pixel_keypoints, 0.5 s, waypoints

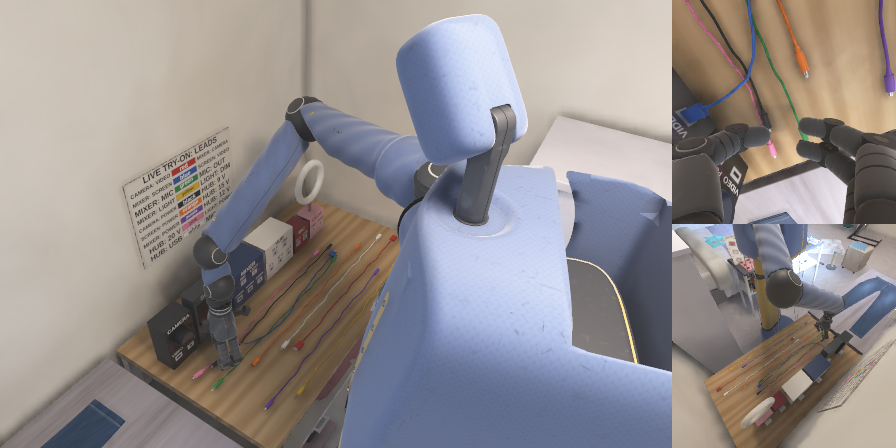R -321 373 1401, -9 82 56, 52 52 -68, 31, tips 0 -28 159, 15 26 160, -15 26 160. Base. Camera 1234, 4 -79 -61

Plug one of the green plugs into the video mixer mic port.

R381671479380707478390719488t500500500i500500501m500500500 B500500500
